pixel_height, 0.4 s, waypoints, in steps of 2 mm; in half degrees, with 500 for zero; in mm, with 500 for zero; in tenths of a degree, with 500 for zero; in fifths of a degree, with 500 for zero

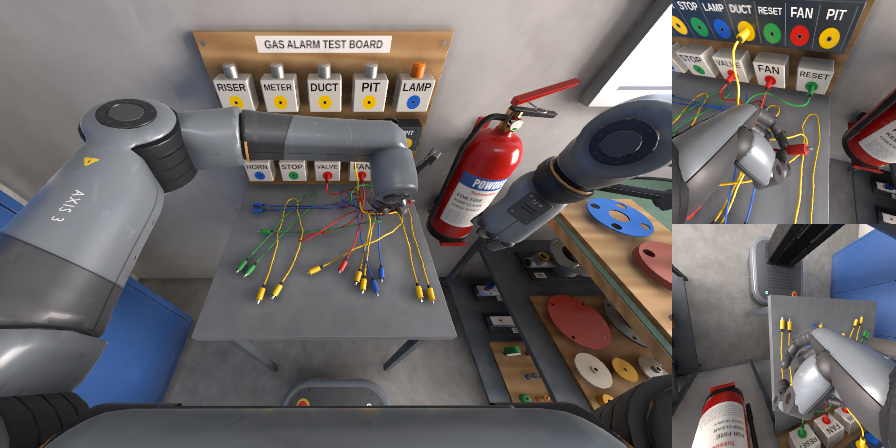R 308 326 279, 29 72 63, -63 64 -44, 7, tips 17 30 107, 25 63 109, 6 44 75, -13 40 67. L 161 420 402, 55 83 4, 50 -30 -81, 0, tips 17 -41 107, 25 -56 109, 6 -44 68, -13 -41 61. Base. Head 0 50. Camera 1281, 0 76 65, 100 0 0

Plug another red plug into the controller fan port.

R496222477500500500501t500499500i500500500m500500499r500500500 L399194446474443471500t502497499i500504498m500499501r500500500 B500500500
